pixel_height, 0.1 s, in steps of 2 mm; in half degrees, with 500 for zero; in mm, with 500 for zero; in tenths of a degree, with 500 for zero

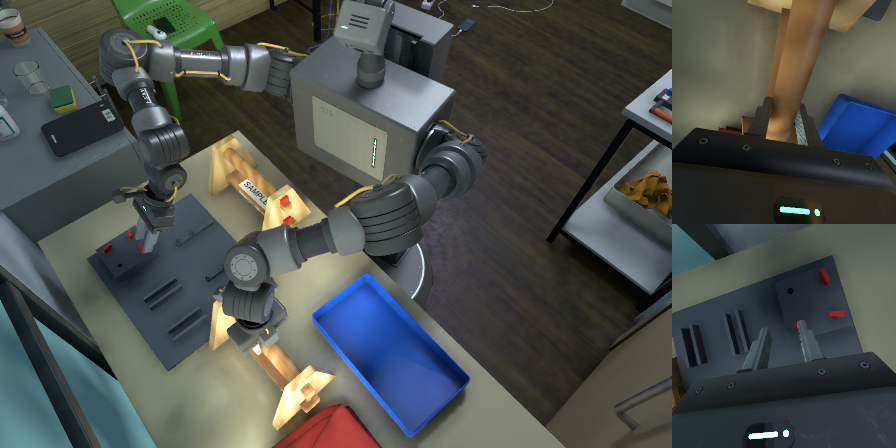R -473 983 621, -43 83 -35, -61 1 79, 38. L -152 961 357, 0 100 0, 73 -1 68, 32. Base. Camera 1880, 0 83 56, 100 0 0

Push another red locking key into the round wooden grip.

R141238443504514496500 L264341459500500500491 B500500500
